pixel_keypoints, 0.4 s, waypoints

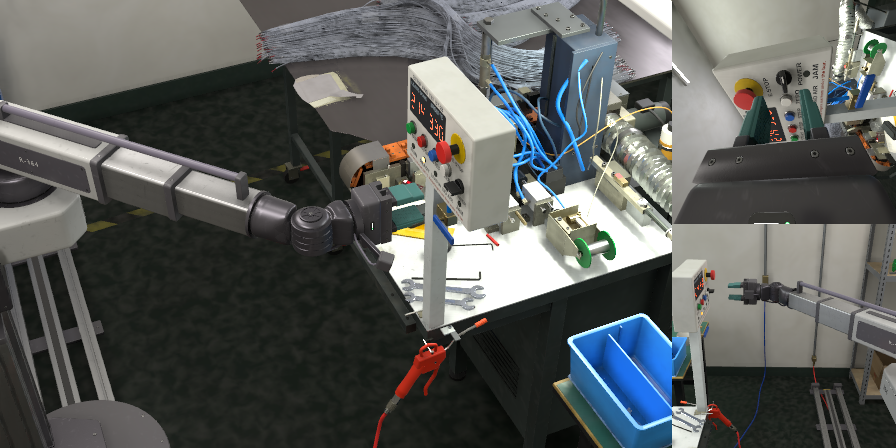R 131 -35 1725, 93 -26 26, 3 77 64, 38. Camera 2329, -4 -76 -64

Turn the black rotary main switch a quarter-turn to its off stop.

R543476512608429512606468512
